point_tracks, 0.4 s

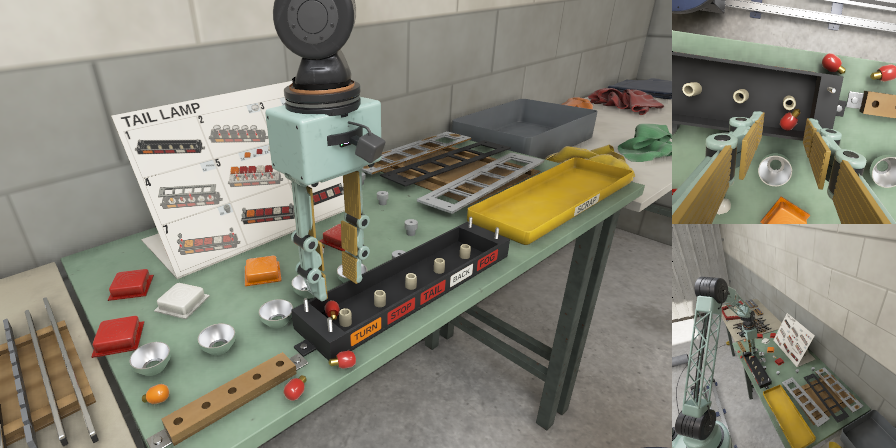R -2 70 658, 5 88 47, -79 33 -52, 51. Base. Camera 444, -5 -88 -46
0: (328.3, 195.4, 0.602)
1: (352.4, 262.4, 0.676)
2: (313.3, 281.3, 0.639)
base: (0.000, 0.000, 0.000)

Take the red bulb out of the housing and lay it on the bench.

0: (337.8, 192.8, 0.607)
1: (350.9, 265.7, 0.672)
2: (321.2, 277.2, 0.641)
